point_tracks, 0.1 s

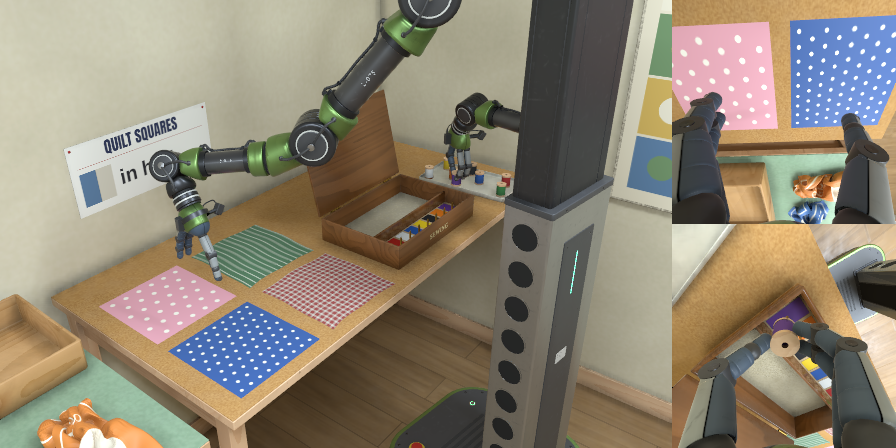R 369 -156 1994, 4 88 48, 32 44 -84, 22, tips 0 -21 145, 12 18 147, -12 19 147. L -319 91 1535, 4 88 48, 67 33 -66, 126, tips 0 75 145, 12 -74 147, -12 -74 147. Base. Camera 965, -4 -88 -48
0: (457.9, 134.9, 1.937)
1: (452.6, 169.4, 2.012)
2: (459.3, 174.6, 1.976)
3: (0.000, -0.021, 0.145)
4: (0.012, 0.018, 0.147)
5: (-0.012, 0.019, 0.147)
10: (191.9, 216.5, 1.478)
11: (216.3, 273.4, 1.486)
12: (183.1, 250.5, 1.583)
13: (0.000, 0.075, 0.145)
14: (0.012, -0.074, 0.147)
15: (-0.012, -0.074, 0.147)
base: (0.000, 0.000, 0.000)

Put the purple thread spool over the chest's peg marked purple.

0: (455.1, 135.9, 1.929)
1: (450.7, 171.5, 1.997)
2: (455.5, 174.8, 1.974)
3: (0.000, -0.010, 0.142)
4: (0.012, 0.010, 0.144)
5: (-0.012, 0.009, 0.143)
10: (192.0, 216.4, 1.478)
11: (216.3, 273.4, 1.486)
12: (183.1, 250.4, 1.583)
